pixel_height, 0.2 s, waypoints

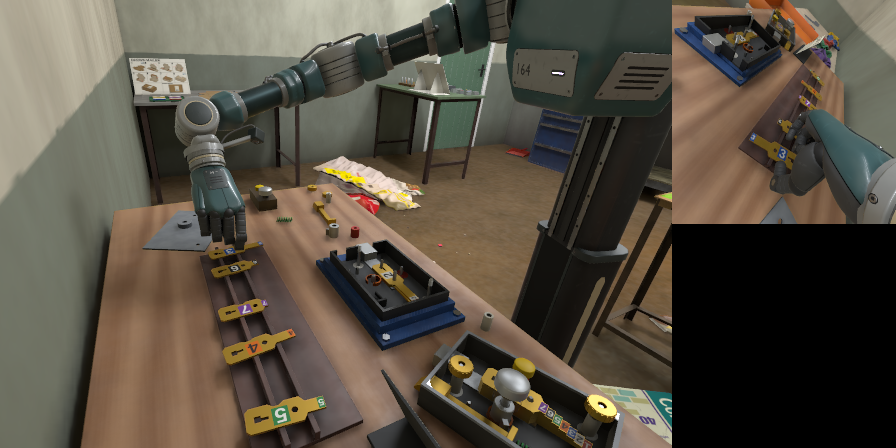R -172 329 562, 0 100 0, 51 0 -86, 21, tips 16 22 106, 17 73 107, 7 43 74, -10 40 66, -21 39 59. Base. Camera 361, 2 45 89, 100 -4 0

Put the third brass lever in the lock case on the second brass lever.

R232250019501499500501t500500500i500500500m500500500r500501499l501500500 B500500500
